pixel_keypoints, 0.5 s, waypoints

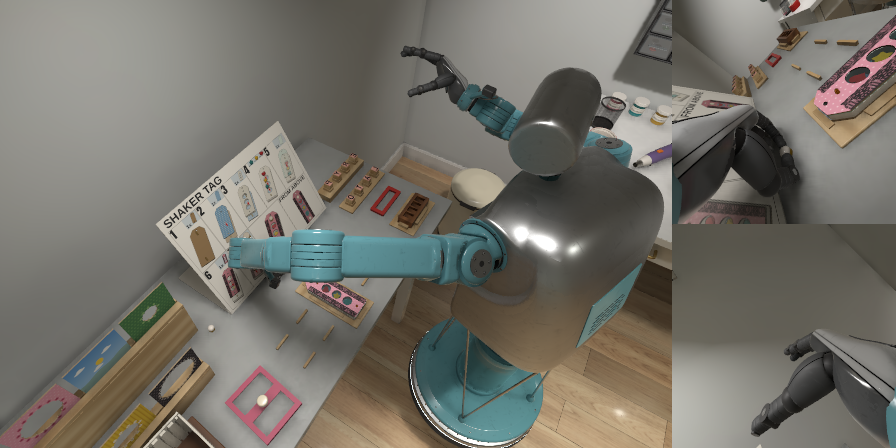R 173 -356 980, -100 2 -8, -5 -95 32, 96, tips 15 -12 123, 21 106 124, 4 106 125. L -136 124 1144, 0 61 79, -56 65 -51, 4, tips 18 -33 106, 18 -59 108, 6 -44 68. Base. Camera 975, 0 -62 -79

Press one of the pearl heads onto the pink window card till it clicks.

R622272500575303500570241500 L446520479449563482452557479t500498499i500503499m500500497 B500500500
